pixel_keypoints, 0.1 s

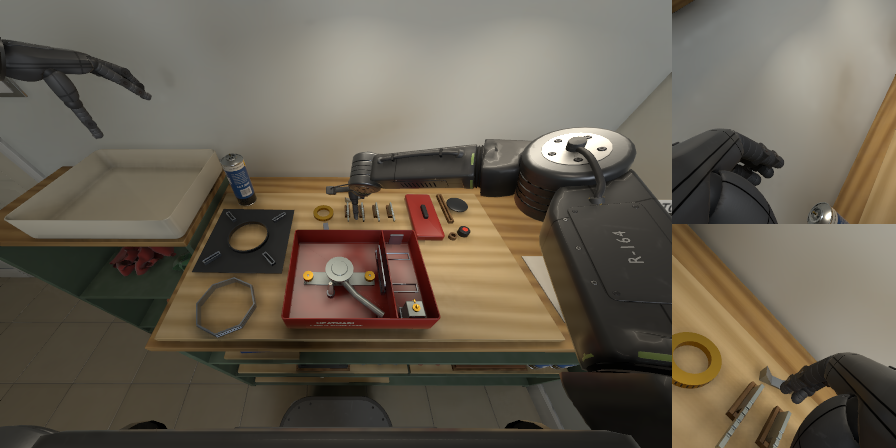R 55 -57 659, 4 67 74, -4 -74 68, 81, tips 12 -8 104, 20 85 105, 5 86 106, -8 34 55, -18 33 49. L -360 -187 375, 16 44 88, -50 81 -31, 81, tips 13 10 103, 18 -89 104, 3 -90 105, -11 -90 102, -24 -88 86. Base. Head 0 48. Camera 561, 0 -67 -74

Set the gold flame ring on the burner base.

R503418538508484538500452531t500499500i500502499m500501500r500500500l500500500 L185201500260362500308304500 B500500500
